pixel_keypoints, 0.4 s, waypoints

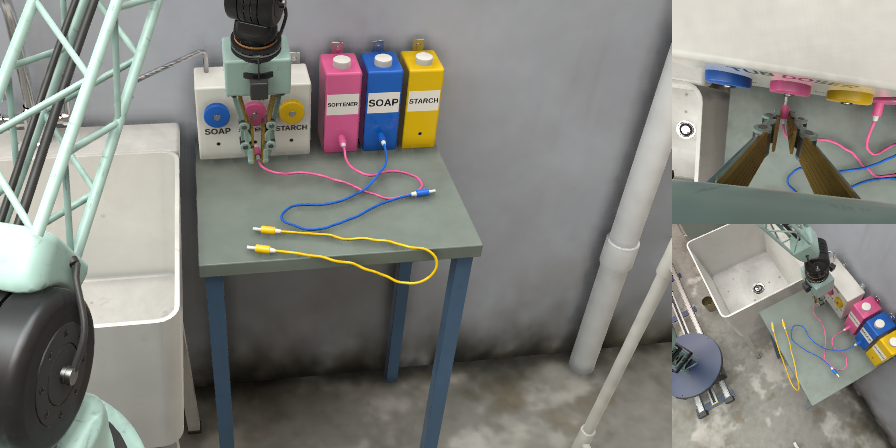R -156 -147 1585, -6 69 72, 99 -7 15, 13. Base. Camera 926, 4 -79 -62

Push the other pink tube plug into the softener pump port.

R421315501416388502426387501
